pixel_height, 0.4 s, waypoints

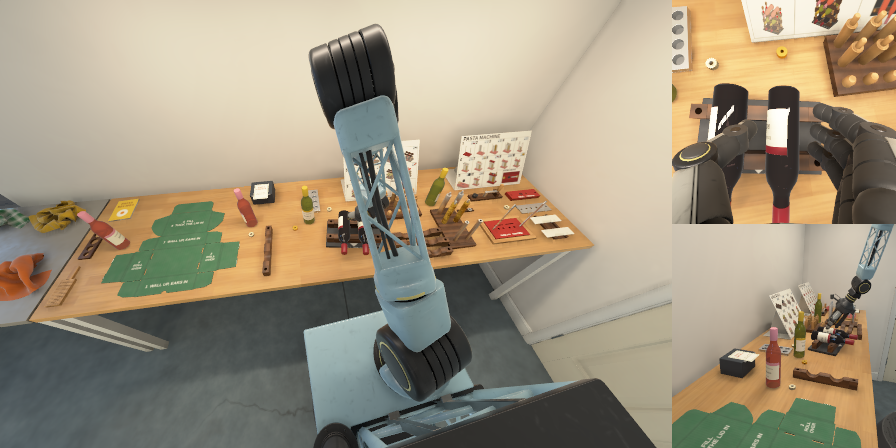R 136 804 675, 2 87 49, 100 0 -4, 72, tips 0 -49 176, 30 46 178, 0 46 178, -30 47 178. Base. Camera 922, 0 78 62, 100 0 0

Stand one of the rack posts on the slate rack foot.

R365215135500500500501t500500500i500500500m500501500r500501500
